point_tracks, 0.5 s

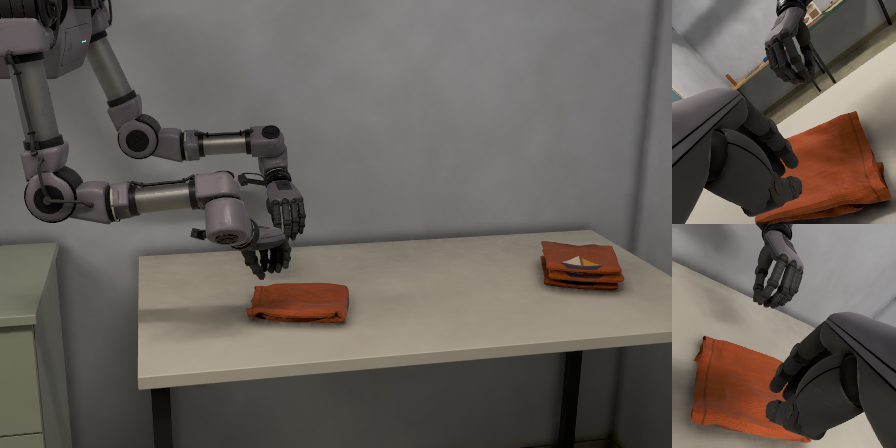R -149 95 1793, 14 82 56, 40 -56 72, 8, tips 15 35 124, 21 58 125, 5 58 125, -12 58 122, -31 60 109. L -128 30 2014, 8 100 -5, -24 7 97, 8, tips 15 -35 124, 21 -58 126, 5 -59 125, -12 -59 122, -31 -59 109. Base. Camera 730, 1 -96 -28
0: (251.9, 221.5, 1.726)
1: (259.9, 273.0, 1.783)
2: (266.0, 264.9, 1.803)
3: (0.015, 0.035, 0.124)
4: (0.021, 0.058, 0.125)
5: (0.005, 0.058, 0.125)
6: (-0.012, 0.058, 0.122)
7: (-0.031, 0.060, 0.109)
10: (275.8, 184.4, 2.021)
11: (278.6, 236.1, 2.028)
12: (280.8, 235.4, 2.001)
13: (0.015, -0.035, 0.124)
14: (0.021, -0.058, 0.126)
15: (0.005, -0.059, 0.125)
16: (-0.012, -0.059, 0.122)
17: (-0.031, -0.059, 0.109)
base: (0.000, 0.000, 0.000)

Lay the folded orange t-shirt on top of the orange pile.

0: (267.9, 212.9, 1.730)
1: (268.5, 269.2, 1.775)
2: (283.7, 254.4, 1.814)
3: (0.015, 0.019, 0.124)
4: (0.023, 0.074, 0.125)
5: (0.005, 0.074, 0.125)
6: (-0.013, 0.073, 0.122)
7: (-0.034, 0.074, 0.110)
10: (288.3, 179.1, 2.007)
11: (286.9, 231.2, 2.031)
12: (294.7, 230.6, 1.978)
13: (0.015, -0.019, 0.124)
14: (0.023, -0.074, 0.125)
15: (0.005, -0.075, 0.125)
16: (-0.013, -0.073, 0.122)
17: (-0.034, -0.074, 0.109)
